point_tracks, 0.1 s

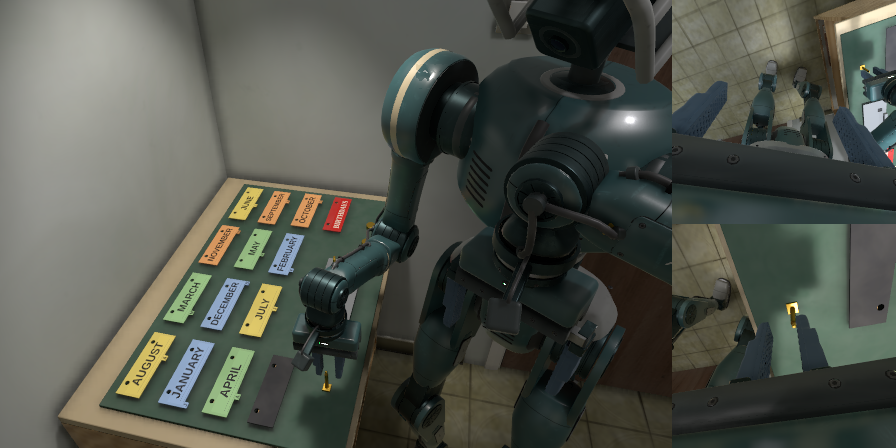R -12 266 891, 3 77 63, -98 -11 18, 26. L 173 127 509, 1 77 64, -71 -44 55, 110. Base. Camera 862, -2 -77 -64
0: (325.7, 325.9, 0.816)
1: (340.6, 369.9, 0.887)
2: (316.4, 365.7, 0.896)
10: (527.6, 261.8, 0.433)
11: (448.3, 311.0, 0.545)
12: (560.4, 382.7, 0.473)
base: (0.000, 0.000, 0.000)

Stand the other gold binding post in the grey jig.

0: (322.2, 325.5, 0.825)
1: (337.2, 369.1, 0.897)
2: (313.3, 365.0, 0.905)
